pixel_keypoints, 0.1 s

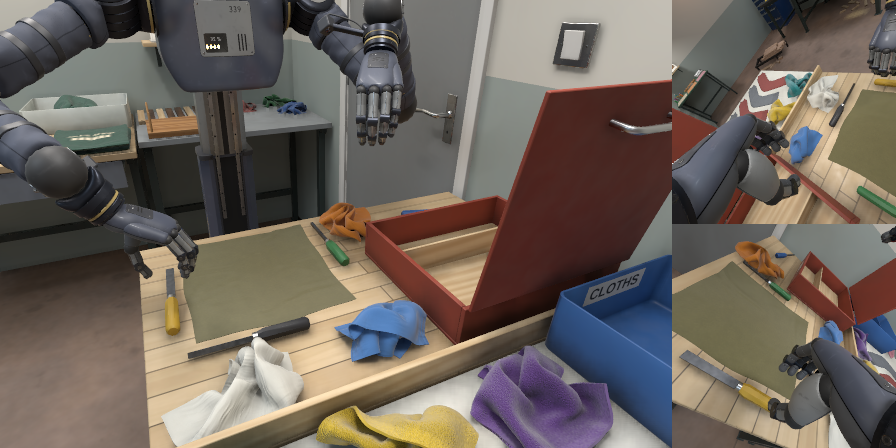R -299 77 712, -1 89 46, 93 -16 33, 42, tips 16 22 123, 21 77 125, 4 80 125, -12 81 122, -27 83 109. L 55 -163 733, -1 89 46, 12 -46 88, 42, tips 16 -22 124, 21 -77 125, 4 -80 125, -12 -81 122, -27 -83 109. Base. Camera 1304, 1 -89 -46

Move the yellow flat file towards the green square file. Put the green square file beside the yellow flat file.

R314471500305571498349559502t500491501i500503500m500500501r500500500l500500500 L527276535528371535520387529t499508501i500497500m500500501r500500500 B500500500
